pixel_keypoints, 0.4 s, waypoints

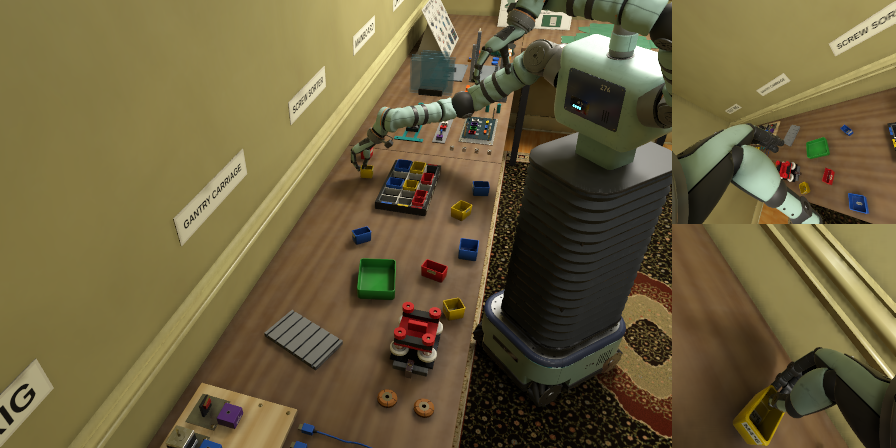R 88 -202 1855, 4 81 59, -100 0 7, 0, tips 13 33 104, 20 45 105, 5 43 105. L 376 -359 1255, 5 81 59, 89 -30 33, 81, tips 13 10 103, 18 -89 104, 3 -90 105. Base. Camera 985, -4 -80 -59

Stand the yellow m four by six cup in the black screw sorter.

R526353474529400475524399475t501510496i499496498m499494497 L660200500 B500500500
